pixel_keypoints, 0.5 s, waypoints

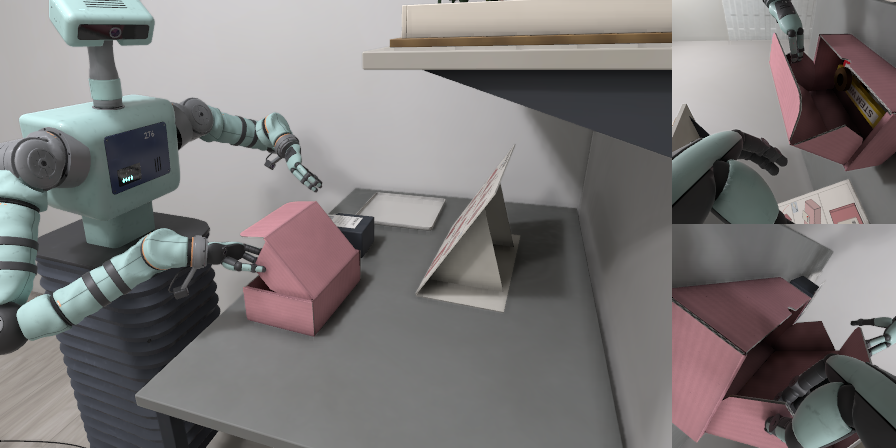R -146 87 962, 90 34 -28, 40 -37 84, 0, tips 13 34 102, 17 42 104, 3 43 103. L -47 -98 1181, 74 66 12, 5 -24 97, 70, tips 13 2 104, 18 -80 105, 3 -80 105. Base. Camera 578, -3 -92 -39

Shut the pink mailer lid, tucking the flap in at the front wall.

R378533500424567500430561500t505530482i498477485m501487491 L449365419471429439476437442t500500500i500500500m500500500 B500500500
